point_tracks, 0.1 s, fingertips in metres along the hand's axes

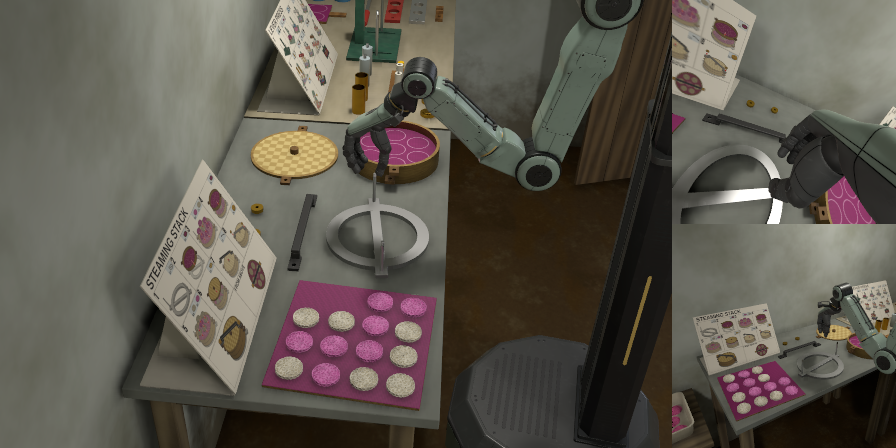R 75 -132 1908, 7 84 53, -88 -20 43, 36, tips 19 29 148, 27 83 150, 5 84 150, -16 84 145. Base. Camera 1214, 0 -80 -60
0: (365.0, 119.1, 1.844)
1: (378.3, 168.2, 1.896)
2: (356.7, 164.1, 1.920)
3 thumb: (0.019, 0.029, 0.148)
4 index: (0.027, 0.083, 0.150)
5 middle: (0.005, 0.084, 0.150)
6 ring: (-0.016, 0.084, 0.145)
base: (0.000, 0.000, 0.000)

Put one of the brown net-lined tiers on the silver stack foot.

0: (363.9, 111.3, 1.894)
1: (377.8, 159.4, 1.944)
2: (357.1, 155.5, 1.971)
3 thumb: (0.020, 0.028, 0.148)
